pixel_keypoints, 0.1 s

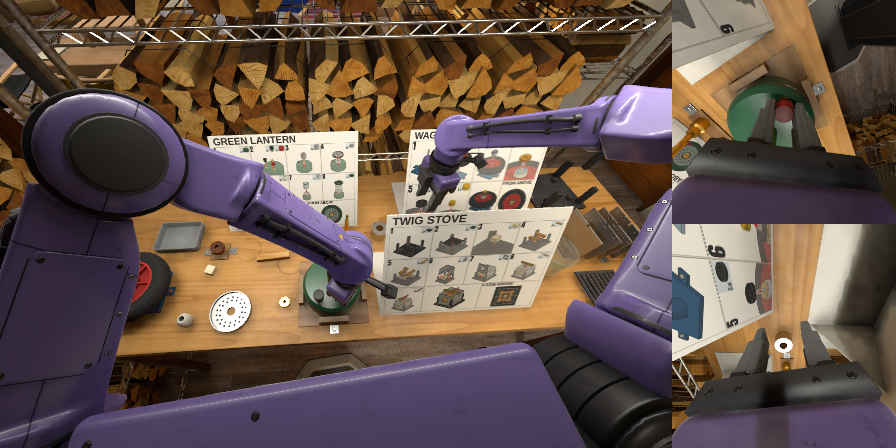R 249 -67 691, 0 55 84, 28 80 -52, 46. L 26 173 621, 0 55 84, -58 68 -44, 26. Base. Camera 714, 0 -55 -84

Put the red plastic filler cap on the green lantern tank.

R604414501 L511576504505606515513600491 B500500500
